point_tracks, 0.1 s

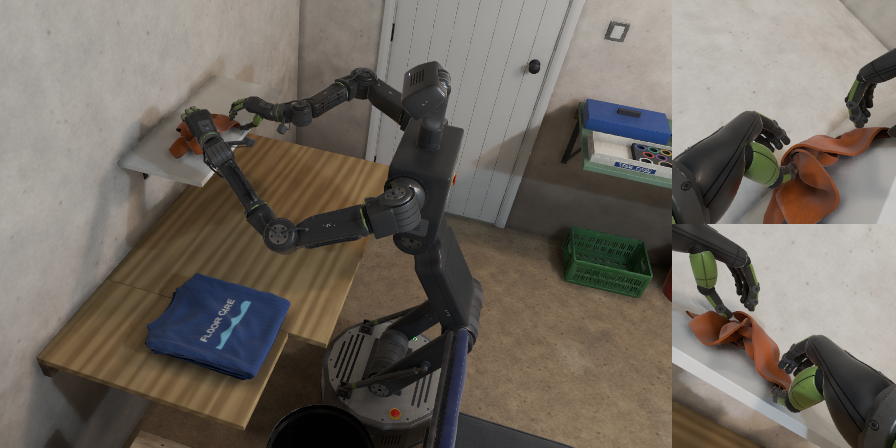R -323 -334 1820, -73 39 56, -64 -68 -36, 29, tips 15 25 124, 21 69 125, 4 69 125, -12 70 121, -28 72 109. L -421 -303 1704, -45 -4 89, 23 96 16, 30, tips 15 -24 124, 21 -69 126, 4 -70 126, -13 -70 121, -28 -72 109. Base. Camera 1327, 7 -76 -65
0: (260.8, 102.4, 1.754)
1: (241.9, 126.7, 1.829)
2: (231.4, 115.5, 1.811)
3: (0.015, 0.025, 0.124)
4: (0.021, 0.069, 0.125)
5: (0.004, 0.069, 0.125)
6: (-0.012, 0.070, 0.121)
7: (-0.028, 0.072, 0.109)
10: (207.7, 119.6, 1.597)
11: (200.2, 132.4, 1.708)
12: (195.8, 116.2, 1.700)
13: (0.015, -0.024, 0.124)
14: (0.021, -0.069, 0.126)
15: (0.004, -0.070, 0.126)
16: (-0.013, -0.070, 0.121)
17: (-0.028, -0.072, 0.109)
base: (0.000, 0.000, 0.000)

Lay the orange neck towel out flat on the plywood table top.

0: (259.5, 102.5, 1.755)
1: (240.7, 126.8, 1.831)
2: (230.1, 115.6, 1.813)
4: (0.021, 0.070, 0.125)
6: (-0.012, 0.070, 0.122)
7: (-0.028, 0.071, 0.110)
10: (206.5, 118.8, 1.600)
11: (199.1, 131.7, 1.711)
12: (194.7, 115.5, 1.703)
13: (0.015, -0.024, 0.125)
16: (-0.013, -0.070, 0.122)
17: (-0.027, -0.072, 0.109)
